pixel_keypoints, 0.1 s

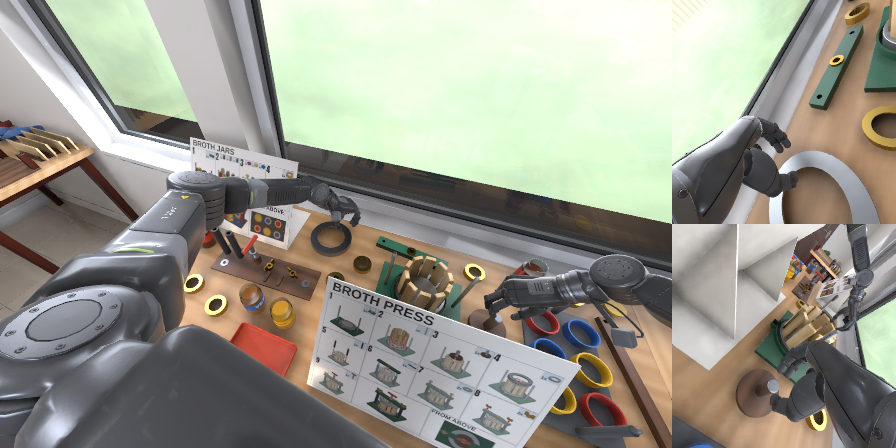R 412 219 588, 0 67 74, -96 -21 19, 33, tips 15 23 124, 24 70 125, 6 71 125, -10 40 66, -21 39 60. L 36 4 852, 1 66 75, -88 37 -31, 36, tips 15 -22 125, 24 -72 125, 7 -73 125, -10 -40 66, -21 -39 60. Base. Head 27 48. Camera 685, 0 -67 -75

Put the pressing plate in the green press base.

R695599503676636504655628501t500499500i500499500m500500500r500500500l501500500 L510463500501506498517495502t500500500m500500500r500500500l500500500 B500500500
